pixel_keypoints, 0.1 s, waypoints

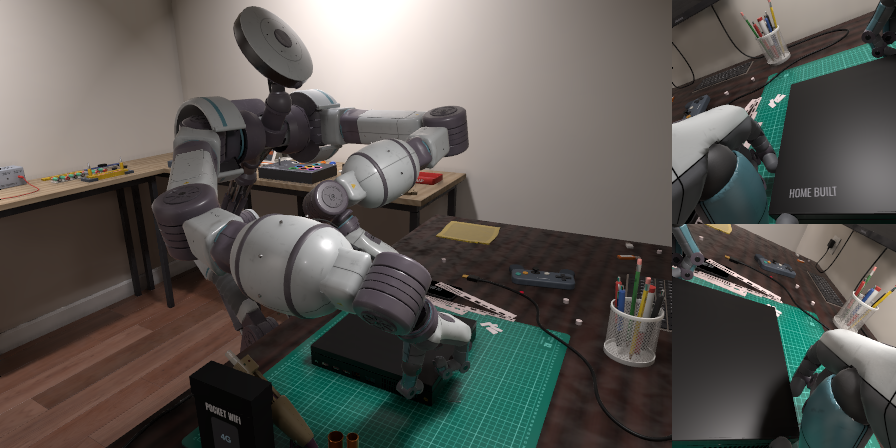R 159 258 777, 0 91 41, 84 -22 49, 31, tips 22 23 136, 24 94 137, 9 55 93. L 96 173 1045, 4 98 19, -99 1 16, 31, tips 22 -23 136, 24 -93 137, 9 -54 93. Base. Camera 1273, -3 -95 -31

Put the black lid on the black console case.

R601650515587747517602734508t502506500i501498500m500500499 L543544494533623495553624496t503496500i501499502m500500500 B500500500
